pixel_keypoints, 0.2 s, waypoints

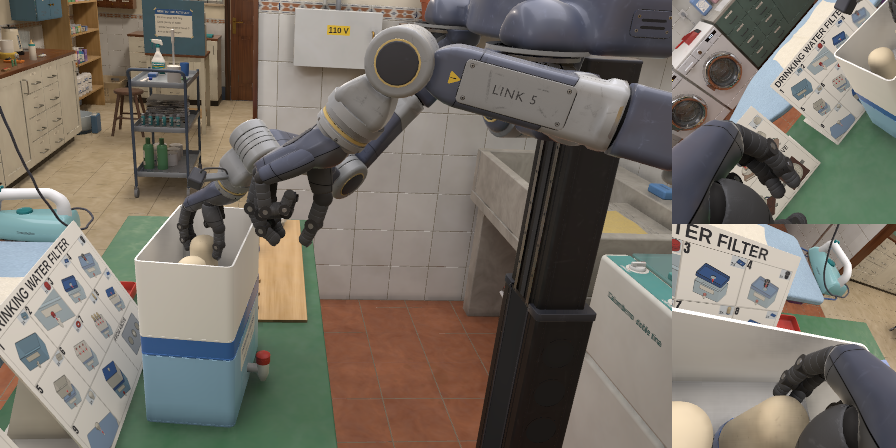R -239 42 1087, -6 93 37, -80 -26 54, 49, tips 15 15 124, 24 79 126, 7 78 126, -10 43 56, -22 42 51. L -52 10 699, -6 92 38, 97 15 -21, 20, tips 15 -30 124, 24 -65 126, 6 -65 126, -10 -40 66, -21 -39 59. Base. Camera 740, 6 -93 -37

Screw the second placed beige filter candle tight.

R366439501389532525347534478t500497500i500502500m500504500r500497508l501498508 L458361501469514501441508500t499500500i500500500m500500500l500500500 B500500500
